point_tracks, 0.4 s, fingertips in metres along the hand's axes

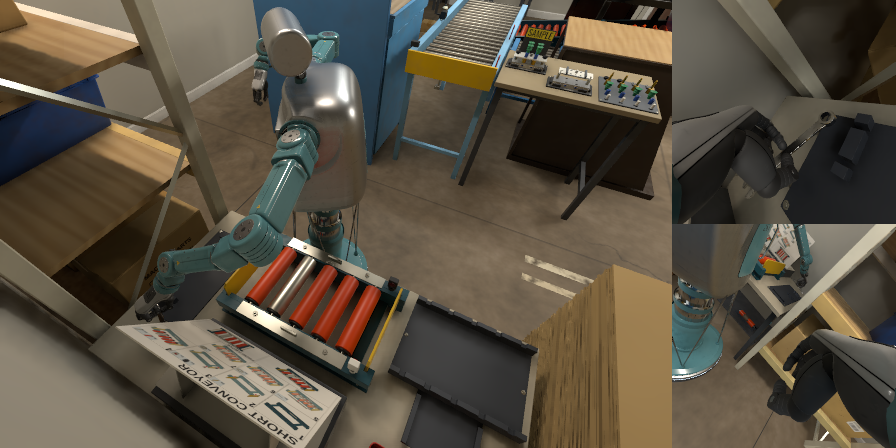R -329 -543 1446, -1 65 76, -32 71 -62, 9, tips 17 30 106, 18 64 107, 7 44 75. L -522 270 950, -4 67 74, 80 -42 43, 1, tips 18 -34 106, 19 -57 108, 6 -44 65. Base. Camera 941, 1 -65 -76
0: (257.5, 76.0, 1.355)
1: (263.5, 101.1, 1.455)
2: (260.5, 104.2, 1.437)
3 thumb: (0.017, 0.030, 0.106)
4 index: (0.018, 0.064, 0.107)
5 middle: (0.007, 0.044, 0.075)
10: (142.9, 293.2, 0.861)
11: (162.7, 312.0, 0.954)
12: (155.2, 316.0, 0.945)
13 thumb: (0.018, -0.034, 0.106)
14 index: (0.019, -0.057, 0.108)
15 middle: (0.006, -0.044, 0.065)
base: (0.000, 0.000, 0.000)

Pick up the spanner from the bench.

0: (257.6, 76.0, 1.355)
1: (263.5, 101.1, 1.455)
2: (260.6, 104.1, 1.437)
3 thumb: (0.018, 0.030, 0.106)
10: (148.6, 281.1, 0.882)
11: (167.6, 301.0, 0.974)
12: (160.3, 302.9, 0.969)
13 thumb: (0.018, -0.036, 0.105)
14 index: (0.019, -0.054, 0.106)
